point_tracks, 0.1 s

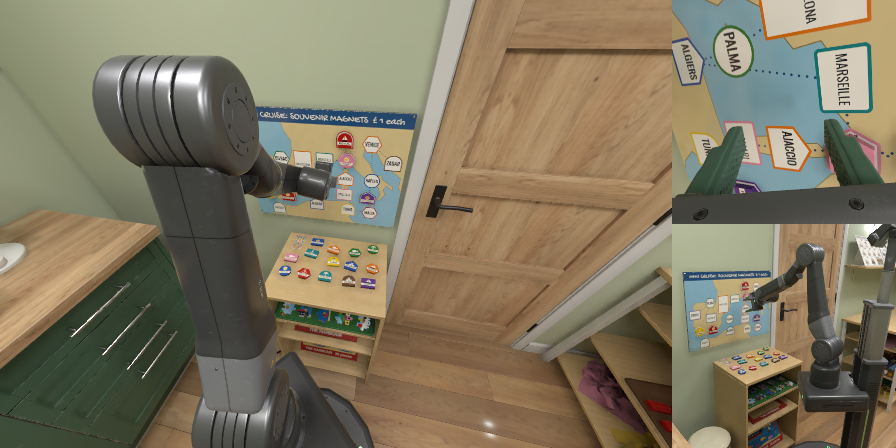R -34 -161 791, 8 -26 96, 14 -95 -27, 62. Base. Head -40 40. Camera 742, 0 -77 -64
0: (320.3, 180.0, 0.676)
1: (323.8, 188.8, 0.802)
2: (326.8, 165.5, 0.780)
base: (0.000, 0.000, 0.000)
head: (-0.699, 0.694)

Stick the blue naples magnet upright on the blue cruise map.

0: (314.0, 187.2, 0.689)
1: (316.5, 200.4, 0.812)
2: (319.7, 177.8, 0.804)
